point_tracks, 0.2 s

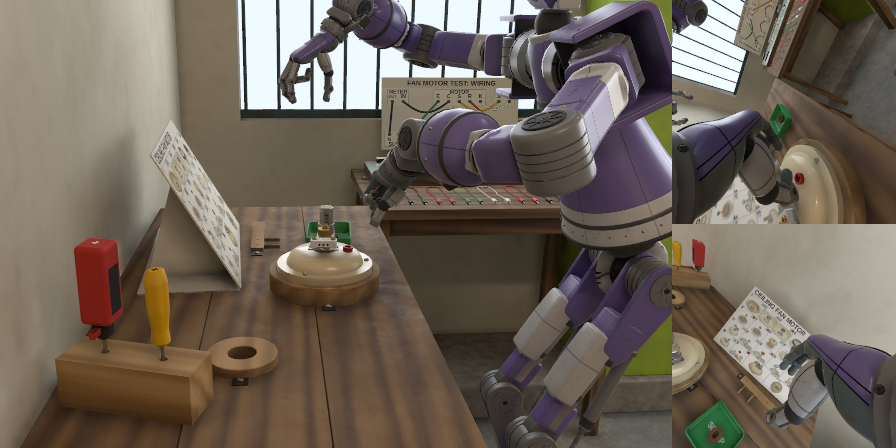R -58 -279 1525, -1 96 29, -95 9 -31, 62, tips 15 8 124, 24 85 125, 6 85 125, -10 40 66. L 65 -3 1312, -51 82 27, -5 29 -96, 18, tips 17 -24 107, 17 -70 107, 7 -43 74, -10 -41 66. Base. Camera 509, 1 -96 -29
0: (308.0, 38.6, 1.490)
1: (326.0, 94.7, 1.538)
2: (290.2, 95.9, 1.512)
3: (0.015, 0.008, 0.124)
4: (0.024, 0.085, 0.125)
5: (0.006, 0.085, 0.125)
6: (-0.010, 0.040, 0.066)
10: (403.6, 168.2, 1.280)
11: (369.3, 224.5, 1.294)
12: (369.5, 218.8, 1.331)
13: (0.017, -0.024, 0.107)
14: (0.017, -0.070, 0.107)
15: (0.007, -0.043, 0.074)
16: (-0.010, -0.041, 0.066)
base: (0.000, 0.000, 0.000)

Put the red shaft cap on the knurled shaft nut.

0: (308.0, 38.5, 1.490)
1: (326.1, 94.7, 1.538)
2: (290.2, 95.9, 1.512)
3: (0.015, 0.008, 0.125)
4: (0.024, 0.084, 0.125)
10: (403.5, 168.3, 1.279)
11: (369.3, 225.1, 1.292)
12: (369.5, 218.6, 1.333)
13: (0.018, -0.019, 0.116)
14: (0.015, -0.078, 0.118)
